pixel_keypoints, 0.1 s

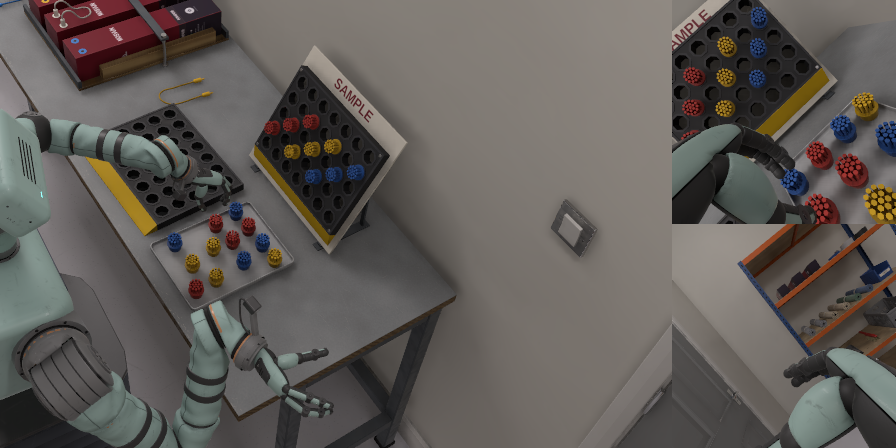R -18 251 1418, 98 6 19, 7 78 -62, 81, tips 13 -10 103, 18 89 104, 3 90 105. L -282 -47 2030, -1 70 72, -87 35 -36, 37, tips 13 -14 105, 20 -64 105, 5 -64 105. Base. Camera 2491, 11 -62 -78

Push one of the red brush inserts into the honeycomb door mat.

R414727500 L375421506366479509391467509t500500500i500500500m500500500 B500500500
